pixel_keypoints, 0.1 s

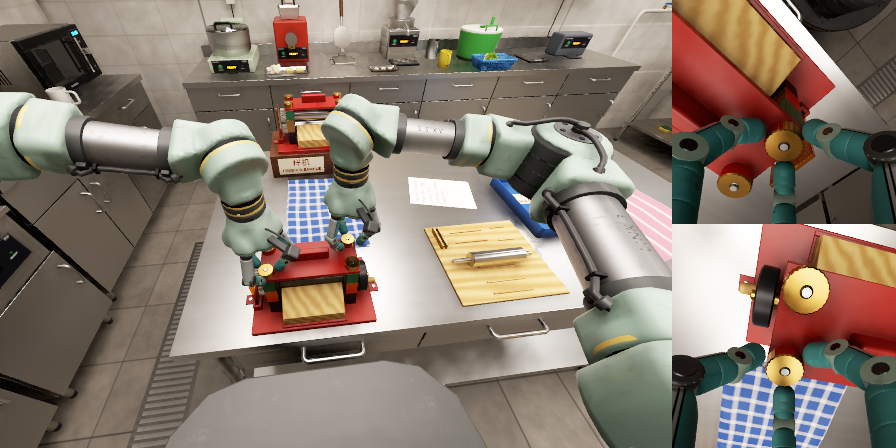R 25 28 561, 0 71 70, -98 -13 13, 34, tips 0 -24 146, 22 12 146, -22 12 146. L -135 84 506, 0 71 71, -14 70 -70, 33, tips 0 24 146, 22 -12 147, -21 -12 147. Base. Head -7 45. Camera 572, 0 -71 -71

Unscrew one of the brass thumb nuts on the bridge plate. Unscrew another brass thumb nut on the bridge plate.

R513451501522521502500516500t500505500i496498500m504498500 L414498498425581502433550494t500496500i495502500m505502500 B500500500
